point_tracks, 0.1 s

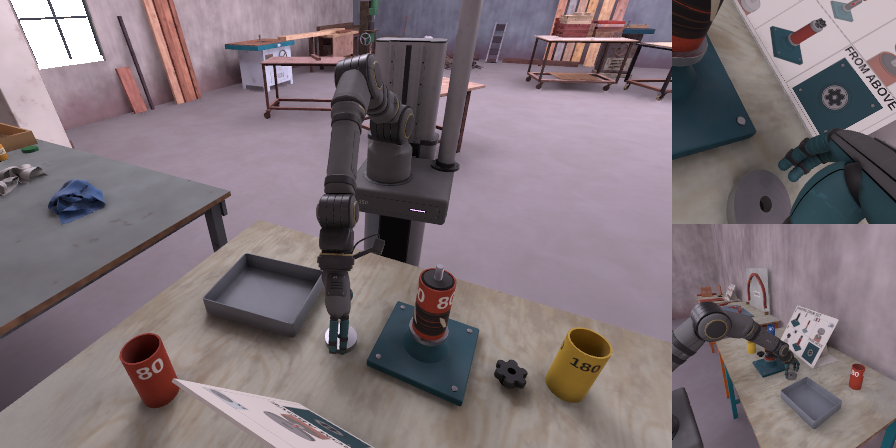R 9 194 634, 1 84 54, -9 54 -84, 63, tips 13 1 105, 18 77 105, 3 77 105. Base. Camera 532, -1 -84 -54
0: (339.6, 280.3, 0.569)
1: (341.7, 312.9, 0.669)
2: (338.2, 349.4, 0.599)
3: (0.013, 0.001, 0.105)
4: (0.018, 0.077, 0.105)
5: (0.003, 0.077, 0.105)
base: (0.000, 0.000, 0.000)

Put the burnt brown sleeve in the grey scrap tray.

0: (347.1, 256.7, 0.541)
1: (348.2, 294.1, 0.641)
2: (345.2, 330.7, 0.571)
3: (0.013, 0.000, 0.105)
5: (0.003, 0.078, 0.105)
